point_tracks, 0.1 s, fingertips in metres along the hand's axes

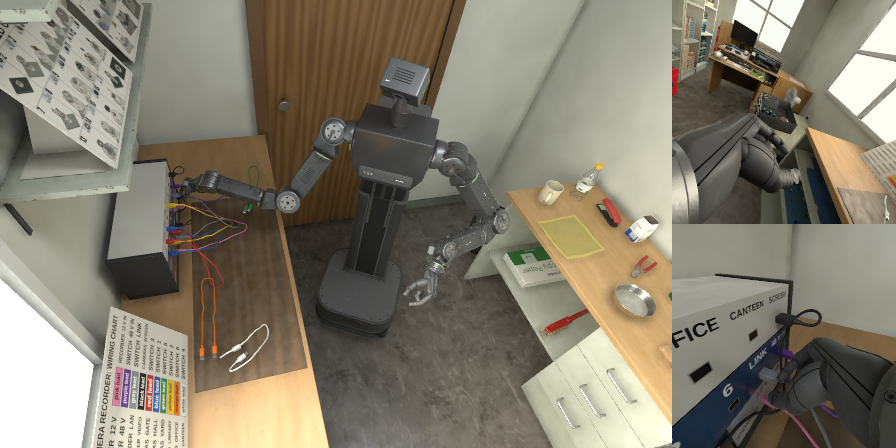R -619 -117 1554, -64 64 42, -37 -74 56, 8, tips 13 23 105, 13 51 104, 5 37 62, -8 34 54, -18 33 49. L 237 239 1243, -89 46 1, -39 -78 48, 13, tips 13 -21 104, 13 -57 105, 5 -36 63, -8 -34 55, -18 -33 50. Base. Camera 1282, 8 -65 -76
0: (195.4, 173.1, 1.503)
1: (181.4, 196.3, 1.546)
2: (180.4, 191.5, 1.562)
3 thumb: (0.013, 0.023, 0.105)
4 index: (0.013, 0.051, 0.104)
5 middle: (0.005, 0.037, 0.062)
6 ring: (-0.008, 0.034, 0.054)
7 little: (-0.018, 0.033, 0.049)
10: (442.1, 280.4, 1.241)
11: (406.2, 292.8, 1.251)
12: (411.2, 301.8, 1.235)
13 thumb: (0.013, -0.021, 0.104)
14 index: (0.013, -0.057, 0.105)
15 middle: (0.005, -0.036, 0.063)
16 ring: (-0.008, -0.034, 0.055)
17 little: (-0.018, -0.033, 0.050)
base: (0.000, 0.000, 0.000)

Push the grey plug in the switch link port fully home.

0: (196.0, 172.5, 1.503)
1: (182.1, 196.2, 1.545)
2: (180.9, 190.4, 1.564)
3 thumb: (0.013, 0.024, 0.105)
4 index: (0.011, 0.064, 0.106)
5 middle: (0.005, 0.036, 0.063)
7 little: (-0.018, 0.033, 0.050)
10: (441.9, 280.2, 1.242)
11: (406.1, 292.6, 1.251)
12: (411.1, 301.7, 1.235)
15 middle: (0.005, -0.037, 0.062)
17 little: (-0.018, -0.033, 0.049)
base: (0.000, 0.000, -0.001)
